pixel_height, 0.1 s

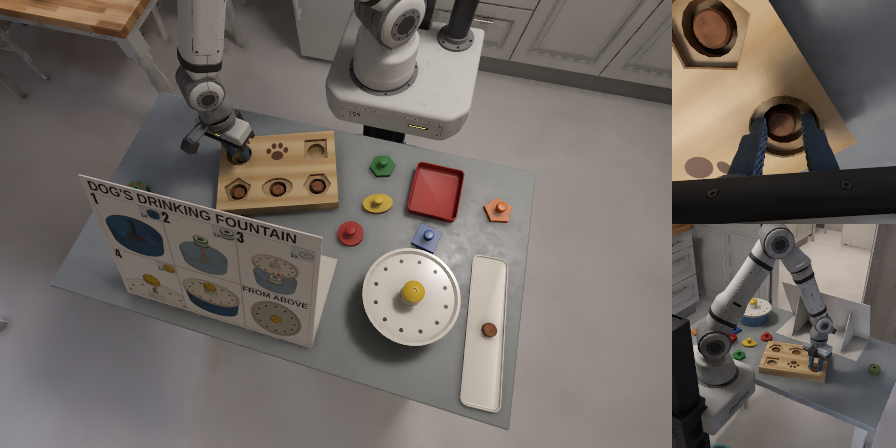R -266 720 465, 1 100 0, -90 1 45, 30. Base. Camera 761, -4 93 36, 100 5 0

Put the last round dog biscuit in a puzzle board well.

R237149059500500500500
